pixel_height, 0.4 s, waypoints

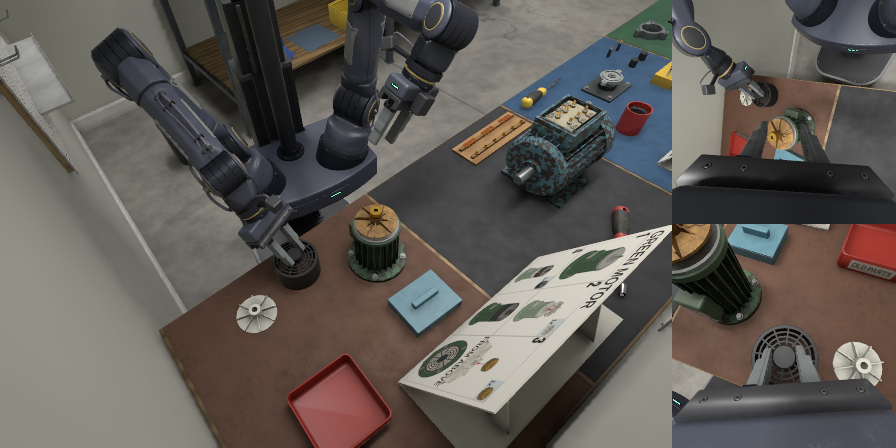R -156 723 502, 46 85 -25, -48 0 -88, 33. L 47 527 629, -50 84 -20, 62 51 59, 46. Base. Camera 795, -7 78 62, 100 9 0

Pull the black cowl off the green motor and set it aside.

R292252071501500500467 L378156254497545471500 B500500500
